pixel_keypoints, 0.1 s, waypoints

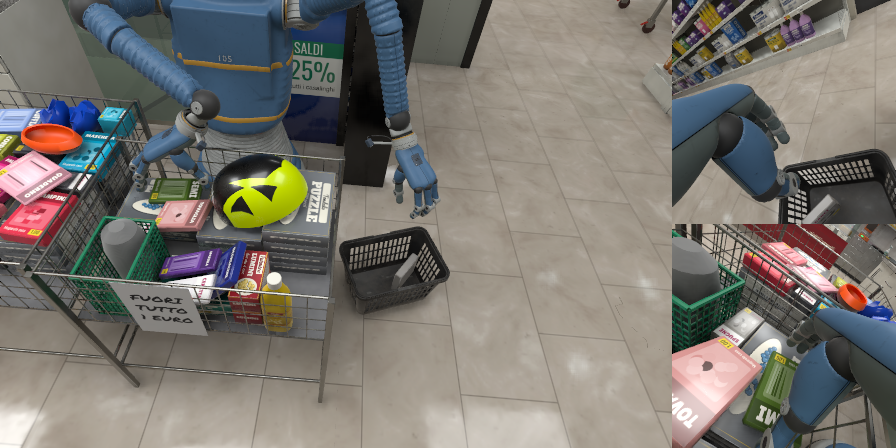R -521 -124 1273, -6 68 73, -100 0 -8, 154, tips 27 -27 191, 37 176 193, 7 177 195, -22 177 188. L 263 -69 1453, -2 68 73, -57 -61 55, 60, tips 27 -32 198, 37 -118 199, 7 -118 199, -22 -119 193. Camera 1644, 6 -64 -77

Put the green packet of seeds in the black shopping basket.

R330405513366449512312448513t500500500i500500500m500501500r500500500 L576433500564462498577479502t499500500i500501500r500500500
